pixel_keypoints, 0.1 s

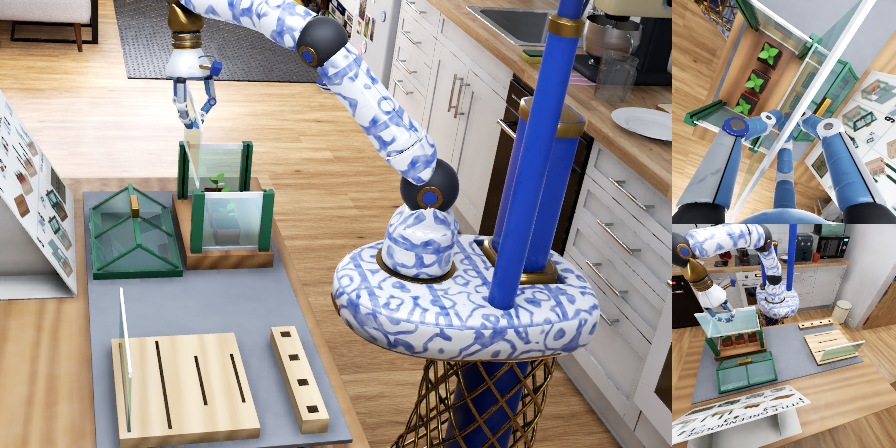R -293 -208 1891, 1 96 30, -96 9 -25, 1, tips 0 -10 147, 7 5 146, -5 5 146. Base. Camera 1873, 12 -88 -46

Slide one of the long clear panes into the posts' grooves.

R352265503359353502352354503t500510495i492494495m509493494 B500500500
